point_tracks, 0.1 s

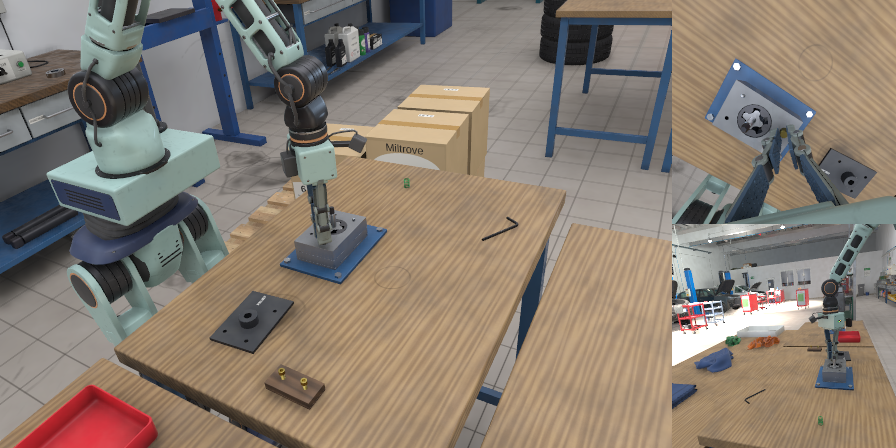R -26 11 967, 10 84 53, 29 49 -82, 13. Base. Camera 1477, -11 -84 -53
0: (313.0, 171.4, 0.903)
1: (318.7, 224.9, 0.980)
2: (323.4, 233.6, 0.954)
base: (0.000, 0.000, 0.000)

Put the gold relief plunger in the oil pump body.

0: (313.2, 173.0, 0.905)
1: (319.3, 227.0, 0.980)
2: (323.3, 234.3, 0.957)
